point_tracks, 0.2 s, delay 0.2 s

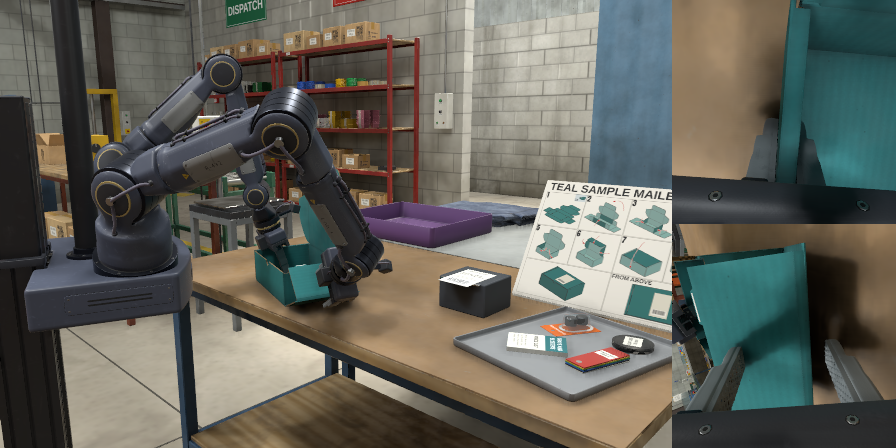R -25 144 1301, -33 38 86, 23 92 -32, 66. L -140 122 1583, 30 90 30, 40 17 -90, 9. Base. Camera 443, -2 -98 -19
0: (342.4, 270.4, 1.197)
1: (319.8, 268.8, 1.314)
2: (328.3, 305.4, 1.287)
10: (269.0, 228.0, 1.546)
11: (285.5, 268.8, 1.569)
12: (282.1, 266.3, 1.596)
base: (0.000, 0.000, 0.000)

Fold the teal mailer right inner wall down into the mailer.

0: (335.5, 255.6, 1.224)
1: (314.8, 260.4, 1.339)
2: (322.4, 290.9, 1.312)
10: (269.0, 227.9, 1.546)
11: (285.0, 268.4, 1.573)
12: (282.7, 266.6, 1.591)
